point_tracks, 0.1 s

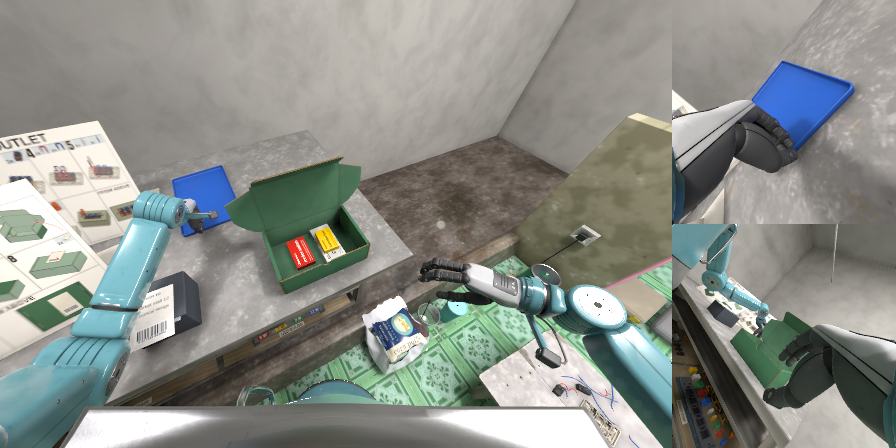R 204 128 466, -61 25 75, -67 -67 -32, 50, tips 15 14 124, 21 79 126, 4 80 125. L -409 11 670, -9 62 78, 44 73 -52, 0, tips 16 -38 123, 21 -53 124, 4 -51 125. Base. Head 0 50. Camera 1392, 0 -64 -77
0: (500.4, 281.5, 0.376)
1: (441.8, 294.3, 0.477)
2: (424.0, 274.5, 0.455)
3: (0.015, 0.014, 0.124)
4: (0.021, 0.079, 0.126)
5: (0.004, 0.080, 0.125)
10: (180.3, 198.5, 0.576)
11: (198.6, 229.1, 0.665)
12: (197.8, 224.2, 0.676)
13: (0.016, -0.038, 0.123)
14: (0.021, -0.053, 0.124)
15: (0.004, -0.051, 0.125)
base: (0.000, 0.000, 0.000)
head: (0.000, 0.879)

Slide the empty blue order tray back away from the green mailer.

0: (500.4, 281.5, 0.376)
1: (441.9, 294.3, 0.477)
2: (424.0, 274.5, 0.455)
10: (179.9, 198.0, 0.575)
11: (198.3, 228.9, 0.663)
12: (197.5, 223.6, 0.674)
14: (0.021, -0.055, 0.124)
15: (0.004, -0.053, 0.125)
